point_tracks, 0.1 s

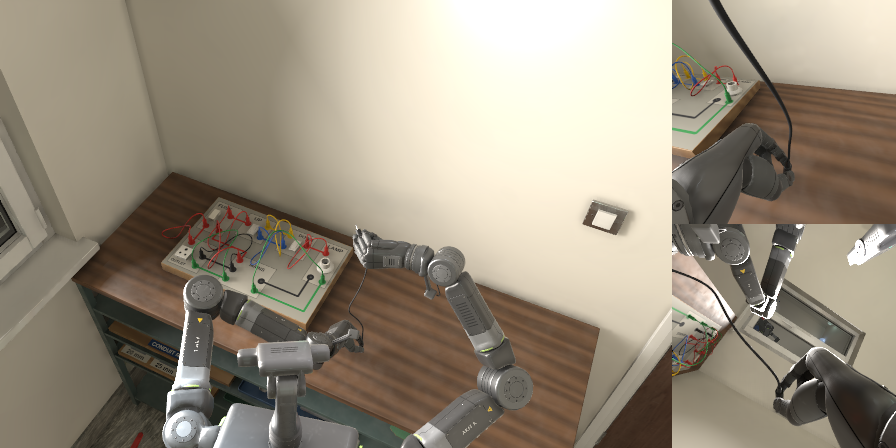R 58 31 1466, -47 -55 69, -88 34 -33, 2, tips 13 33 125, 16 56 126, 7 46 63, -11 43 56, -22 42 51. L 66 334 1713, 57 54 61, 5 72 -69, 0, tips 15 -37 124, 16 -59 125, 7 -44 66, -10 -41 58, -21 -40 52. Base. Camera 2364, 2 -68 -74
0: (386.5, 267.0, 1.384)
1: (363.7, 234.6, 1.470)
2: (355.5, 237.9, 1.462)
3: (0.013, 0.033, 0.125)
4: (0.016, 0.056, 0.126)
5: (0.007, 0.046, 0.063)
6: (-0.011, 0.043, 0.056)
7: (-0.022, 0.042, 0.051)
10: (333.9, 325.3, 1.640)
11: (359.4, 347.8, 1.706)
12: (358.8, 341.5, 1.720)
13: (0.015, -0.037, 0.124)
14: (0.016, -0.059, 0.125)
15: (0.007, -0.044, 0.066)
16: (-0.010, -0.041, 0.058)
17: (-0.021, -0.040, 0.052)
base: (0.000, 0.000, 0.000)

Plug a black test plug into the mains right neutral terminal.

0: (385.2, 266.9, 1.372)
1: (369.7, 236.2, 1.469)
2: (361.7, 238.2, 1.464)
3: (0.016, 0.048, 0.120)
4: (0.018, 0.042, 0.121)
6: (-0.011, 0.043, 0.055)
10: (332.2, 322.5, 1.632)
11: (357.9, 345.2, 1.699)
12: (357.3, 338.9, 1.712)
13: (0.018, -0.063, 0.112)
14: (0.021, -0.034, 0.113)
15: (0.007, -0.044, 0.064)
16: (-0.010, -0.041, 0.057)
